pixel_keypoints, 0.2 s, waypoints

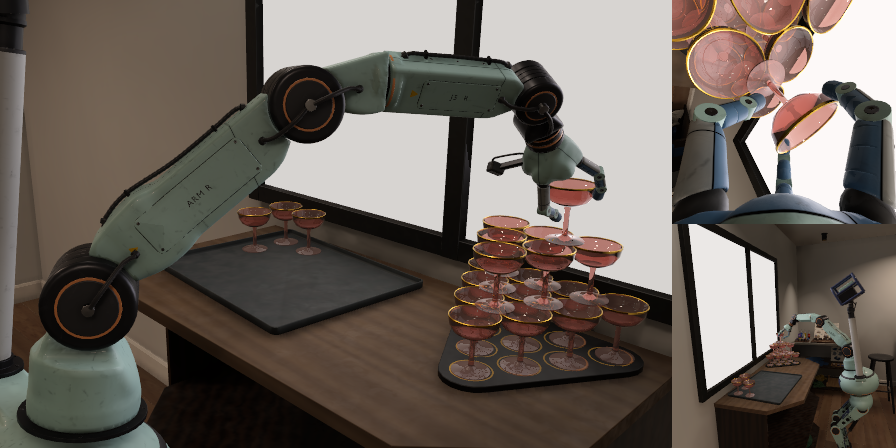R 394 -42 1170, 42 61 67, 53 -77 37, 79, tips 0 -32 147, 50 26 148, -47 27 148. Base. Camera 581, 2 -96 -28

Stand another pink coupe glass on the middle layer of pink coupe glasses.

R710393500712498499737430501t500500500i505503500m494503500 B500500500
